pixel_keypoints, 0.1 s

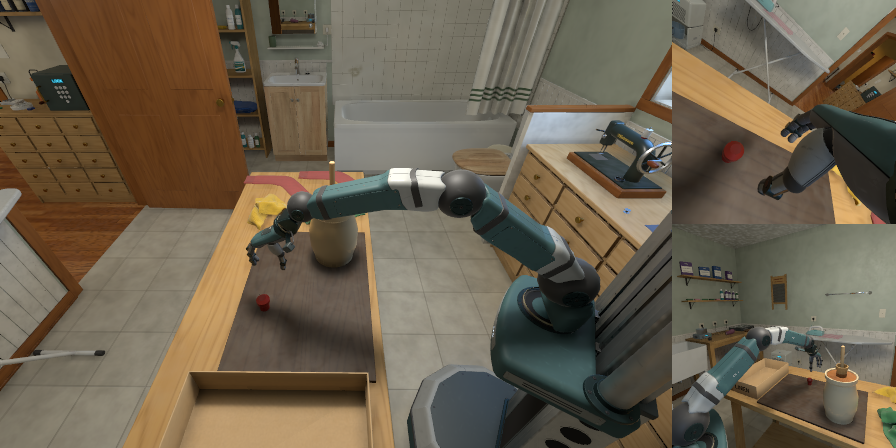R -195 113 886, 0 80 61, -96 -16 21, 73, tips 15 3 124, 21 90 125, 4 91 125. Camera 799, -1 -78 -62

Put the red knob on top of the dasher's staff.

R421534512443581515413574511t500499500i500500500m500500500
